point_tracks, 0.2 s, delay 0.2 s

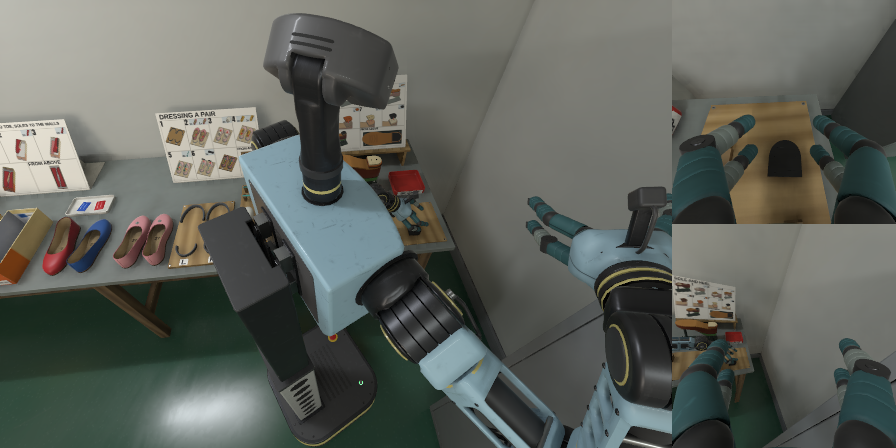R 333 -10 390, 39 -50 77, 90 1 -44, 112, tips 19 -66 131, 19 66 131, -19 66 131, -19 -66 131. L 316 -21 1155, 79 35 51, 5 78 -62, 59, tips 19 38 131, 19 -38 131, -19 -38 131, -19 38 131. Base. Camera 975, 0 -62 -78
0: (627.5, 274.1, 0.297)
1: (533.6, 215.0, 0.419)
2: (665.3, 215.3, 0.360)
3: (0.019, -0.066, 0.131)
4: (0.019, 0.066, 0.131)
5: (-0.019, 0.066, 0.131)
6: (-0.019, -0.066, 0.131)
10: (396.6, 205.5, 1.094)
11: (420.6, 225.6, 1.130)
12: (416.0, 209.5, 1.179)
13: (0.019, 0.038, 0.131)
14: (0.019, -0.038, 0.131)
15: (-0.019, -0.038, 0.131)
16: (-0.019, 0.038, 0.131)
base: (0.000, 0.000, 0.000)

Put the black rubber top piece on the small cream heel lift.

0: (626.8, 273.6, 0.297)
1: (533.2, 214.7, 0.419)
2: (664.8, 214.8, 0.361)
10: (396.0, 208.1, 1.103)
11: (419.9, 228.0, 1.139)
12: (415.2, 211.9, 1.189)
13: (0.019, 0.037, 0.131)
